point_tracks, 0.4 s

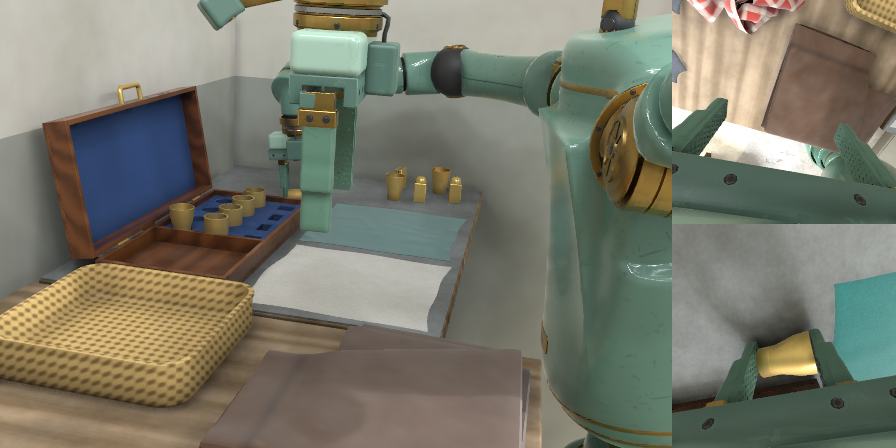R -63 -54 1487, 4 96 28, 99 1 -17, 50. L -5 -24 593, -5 95 29, 14 -28 95, 110. Base. Camera 411, 5 -95 -29
0: (298.2, 131.9, 1.453)
1: (283.7, 194.6, 1.493)
2: (319.8, 194.5, 1.481)
10: (336.4, 28.7, 0.558)
11: (339.9, 172.1, 0.655)
12: (313.9, 214.7, 0.532)
base: (0.000, 0.000, 0.000)

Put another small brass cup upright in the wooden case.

0: (298.8, 130.6, 1.464)
1: (284.4, 193.5, 1.498)
2: (319.9, 191.4, 1.501)
10: (336.4, 28.9, 0.558)
11: (339.9, 172.3, 0.655)
12: (313.8, 215.0, 0.531)
